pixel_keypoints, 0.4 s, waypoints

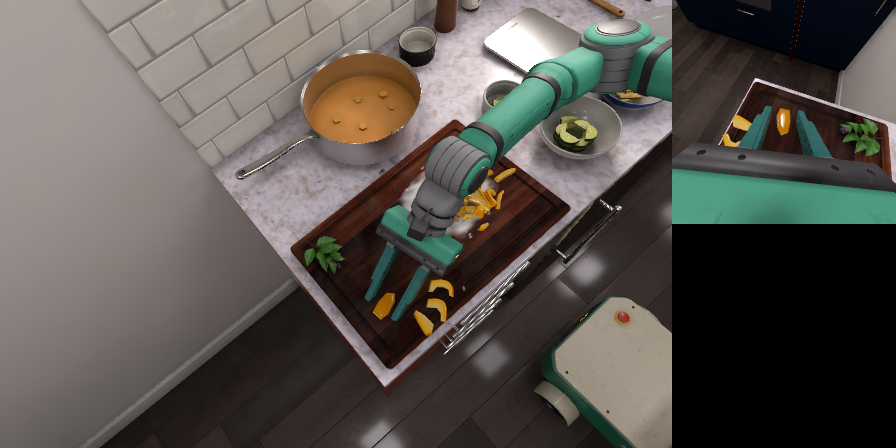R 87 140 746, -33 82 47, -76 -53 38, 47. Camera 784, -15 -43 -89

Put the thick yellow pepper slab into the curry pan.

R576536506
